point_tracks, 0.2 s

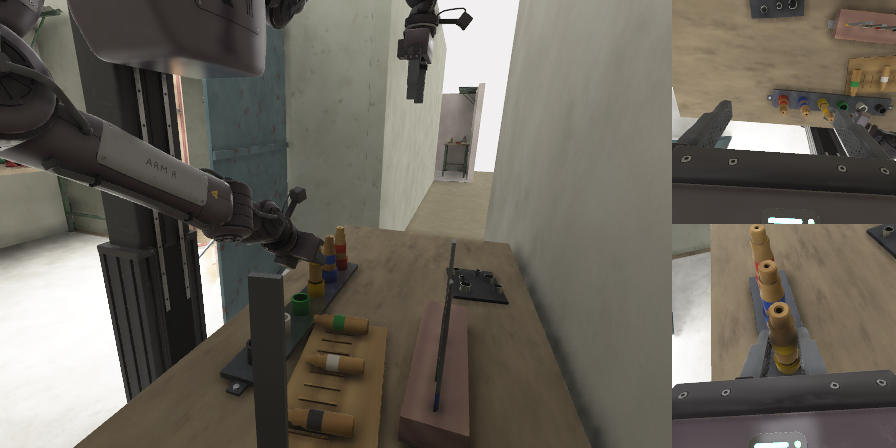R -48 74 731, 39 37 84, 87 15 -48, 27. L 177 -285 742, -2 96 28, -34 26 -90, 110. Base. Camera 379, 2 -96 -28
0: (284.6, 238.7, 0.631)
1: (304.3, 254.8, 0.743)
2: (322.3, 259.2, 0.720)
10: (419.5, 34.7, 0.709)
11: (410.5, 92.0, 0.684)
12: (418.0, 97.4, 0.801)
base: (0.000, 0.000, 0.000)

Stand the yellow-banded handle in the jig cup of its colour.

0: (284.7, 244.0, 0.633)
1: (309.3, 260.5, 0.739)
2: (316.9, 262.4, 0.729)
10: (419.4, 34.7, 0.709)
11: (410.5, 92.1, 0.684)
12: (418.0, 97.4, 0.801)
